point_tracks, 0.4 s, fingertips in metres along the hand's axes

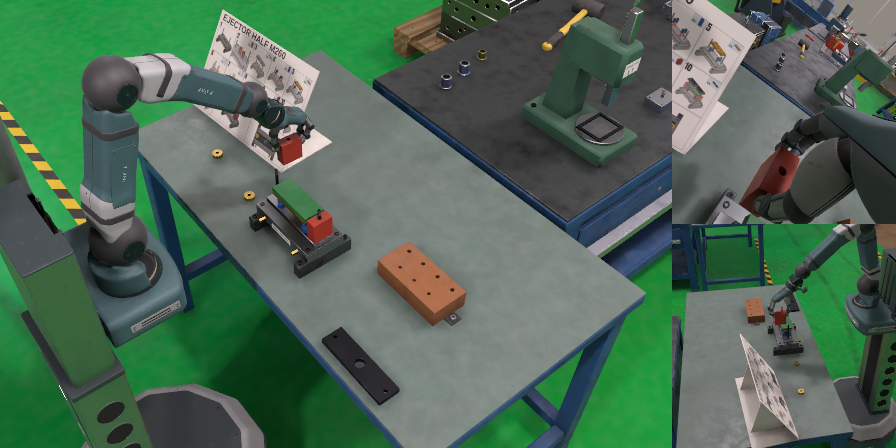R -113 -197 1807, -7 60 80, 81 -44 40, 50, tips 16 15 124, 24 80 125, 6 80 126. Base. Camera 1411, -1 -69 -72
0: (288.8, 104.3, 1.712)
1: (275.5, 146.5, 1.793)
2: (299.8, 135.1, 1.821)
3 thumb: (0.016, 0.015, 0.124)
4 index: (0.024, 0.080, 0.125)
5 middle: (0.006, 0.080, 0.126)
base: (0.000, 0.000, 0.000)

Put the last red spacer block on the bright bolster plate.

0: (273.8, 111.0, 1.697)
1: (263.6, 152.2, 1.781)
2: (283.0, 142.7, 1.804)
3 thumb: (0.017, 0.041, 0.119)
4 index: (0.023, 0.067, 0.124)
5 middle: (0.006, 0.066, 0.122)
